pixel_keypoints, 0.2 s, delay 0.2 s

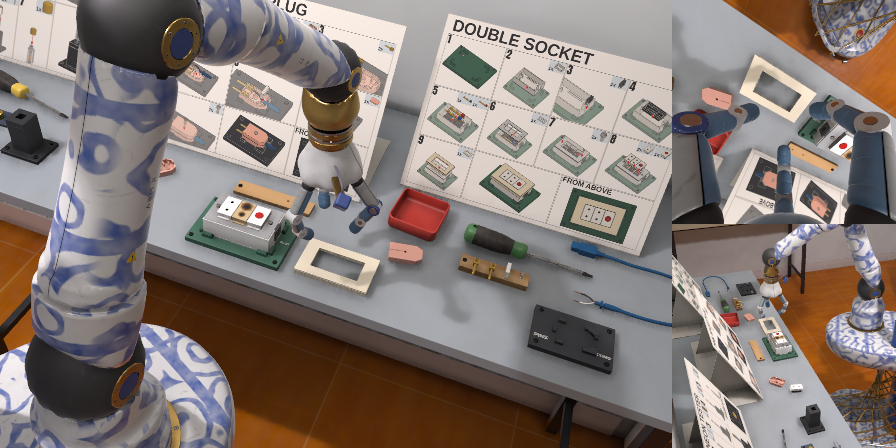R -9 -4 1002, -2 73 69, -94 -24 24, 65, tips 0 -39 141, 34 20 142, -37 21 145. Base. Camera 798, 9 -71 -70

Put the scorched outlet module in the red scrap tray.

R415360528452464520409455522t500504495i495497492m508496489 B500500500
